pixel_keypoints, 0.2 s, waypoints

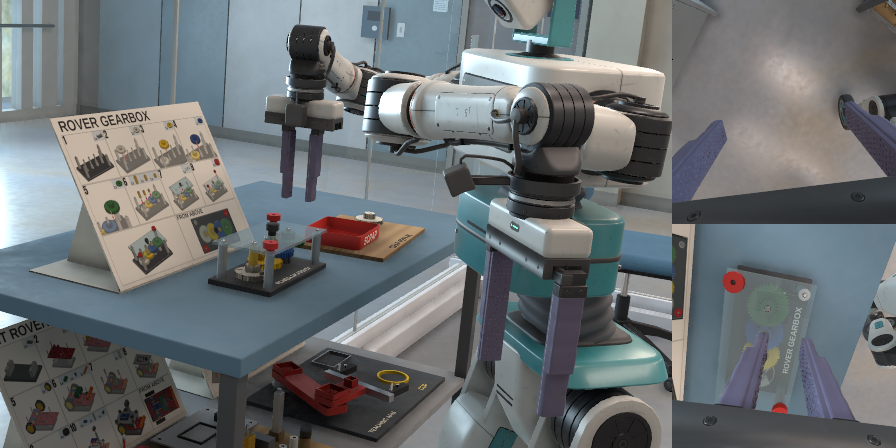R -66 -55 1716, -8 97 24, 92 16 -35, 34. L 182 150 972, -8 97 23, -26 -24 93, 128. Base. Camera 1351, 8 -97 -23

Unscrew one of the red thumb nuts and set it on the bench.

R462354483446451489466461477 L695551500650682500715769500 B500500500
